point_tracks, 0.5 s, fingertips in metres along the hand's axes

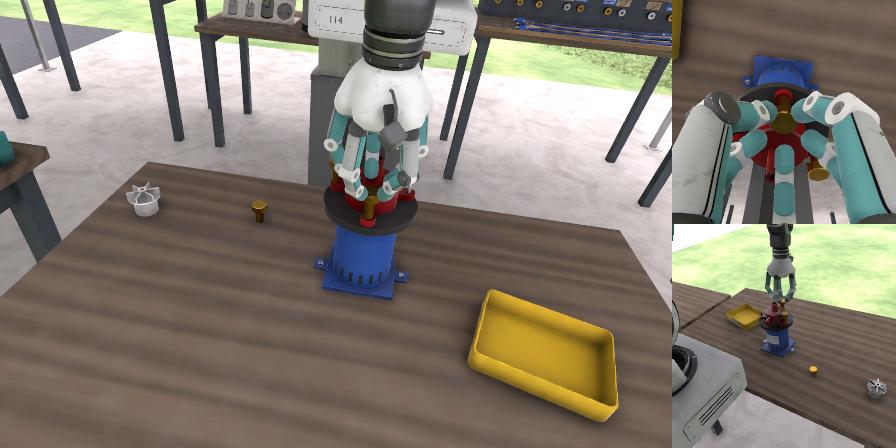R 46 -55 517, -6 74 67, -56 -58 59, 32, tips 0 -23 147, 23 -7 147, 14 19 146, -14 20 147, -22 -7 146. Base. Camera 475, 7 -79 -60
0: (385.5, 86.0, 0.436)
1: (384.9, 189.9, 0.502)
2: (359.4, 168.3, 0.532)
3 thumb: (0.000, -0.023, 0.147)
4 index: (0.023, -0.007, 0.147)
5 middle: (0.014, 0.019, 0.146)
6 ring: (-0.014, 0.020, 0.147)
7 little: (-0.022, -0.007, 0.146)
base: (0.000, 0.000, 0.000)

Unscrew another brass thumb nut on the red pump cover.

0: (384.1, 98.6, 0.443)
1: (374.7, 201.1, 0.506)
2: (367.7, 175.9, 0.543)
3 thumb: (0.000, -0.024, 0.147)
4 index: (0.023, -0.008, 0.147)
5 middle: (0.014, 0.020, 0.146)
6 ring: (-0.014, 0.019, 0.147)
